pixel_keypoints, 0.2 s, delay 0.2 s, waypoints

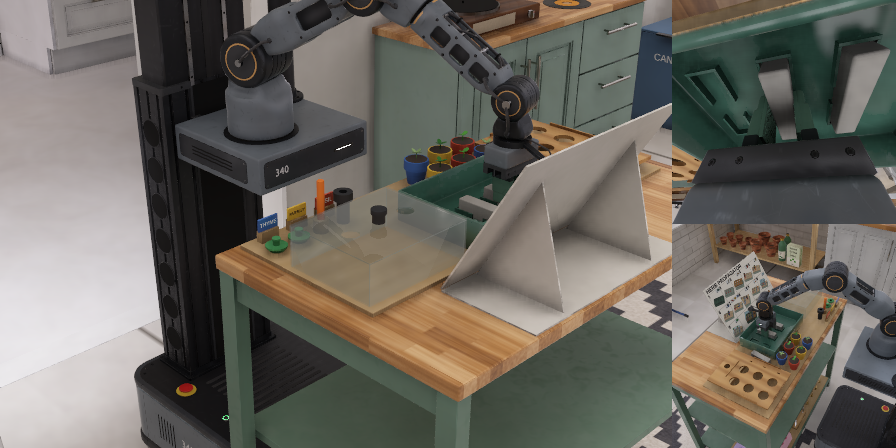R 321 -55 1932, 1 90 43, -73 30 -62, 24. Camera 833, -1 -90 -43

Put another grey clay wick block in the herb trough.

R674364500679448502661461499
